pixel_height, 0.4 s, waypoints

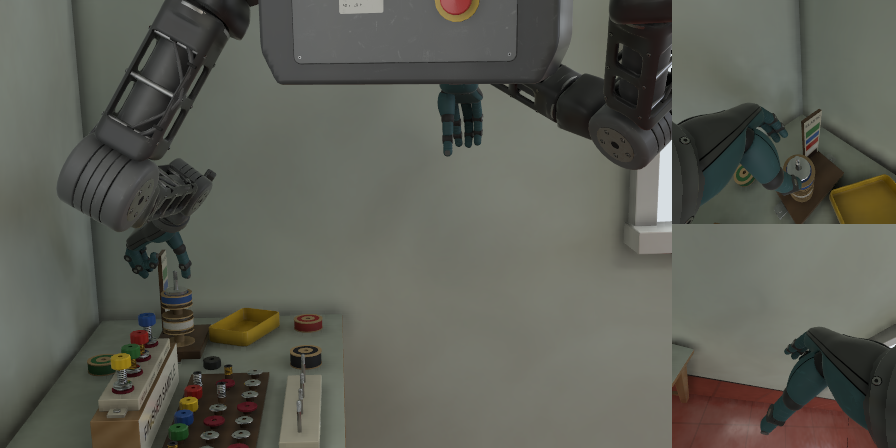R 201 224 1631, 0 100 0, 33 0 94, 96, tips 15 -12 123, 21 106 124, 4 106 125, -13 107 122. L -318 435 1632, 15 91 38, 93 0 -36, 65, tips 15 -7 124, 24 -87 125, 6 -87 126, -10 -40 66. Base. Camera 591, -1 21 98, 100 3 0

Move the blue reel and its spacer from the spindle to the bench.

R454144367 L173274145500499500501t500500500m500500500r500500499 B500500500
